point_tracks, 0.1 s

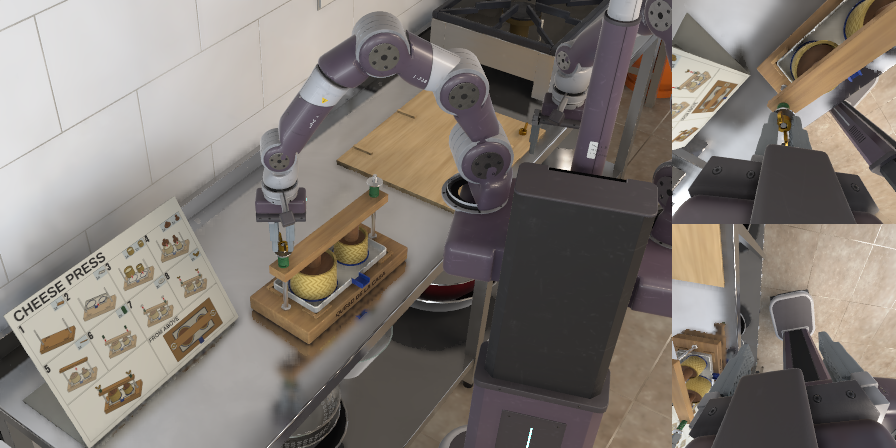R 470 -157 1844, 0 77 64, 96 18 -21, 94. L -105 38 1727, 0 77 64, 100 -1 1, 19. Base. Camera 1361, 0 -77 -64
0: (566.6, 100.5, 1.767)
1: (529.8, 144.8, 1.856)
2: (584.3, 153.5, 1.832)
10: (279.6, 194.2, 1.650)
11: (291.9, 241.9, 1.727)
12: (272.1, 242.1, 1.727)
base: (0.000, 0.000, 0.000)

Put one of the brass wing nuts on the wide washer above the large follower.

0: (566.4, 100.5, 1.767)
1: (529.5, 144.8, 1.856)
2: (584.1, 153.5, 1.832)
10: (279.8, 194.9, 1.652)
11: (286.8, 244.0, 1.725)
12: (277.5, 241.3, 1.731)
